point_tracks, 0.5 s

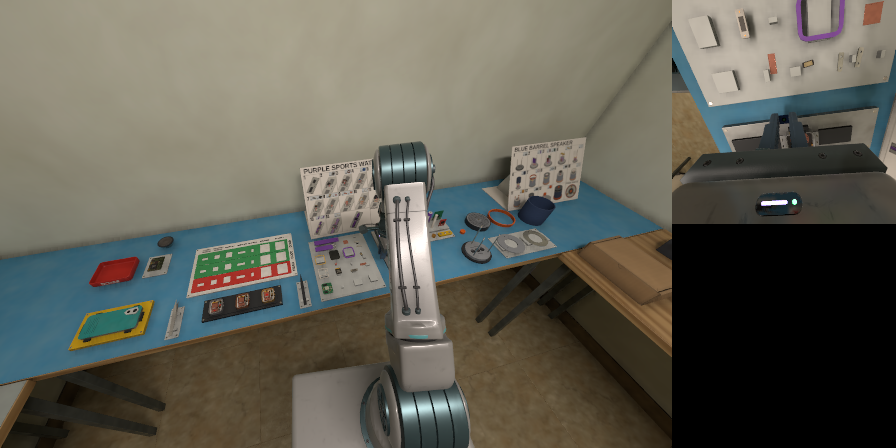R 178 115 934, 0 72 70, -19 -68 70, 14. Base. Camera 771, 0 -72 -70
0: (385.5, 231.3, 0.851)
1: (382.3, 256.1, 0.923)
2: (379.5, 249.4, 0.946)
base: (0.000, 0.000, 0.000)

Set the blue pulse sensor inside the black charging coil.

0: (396.9, 226.7, 0.878)
1: (393.0, 250.8, 0.951)
2: (389.7, 244.7, 0.974)
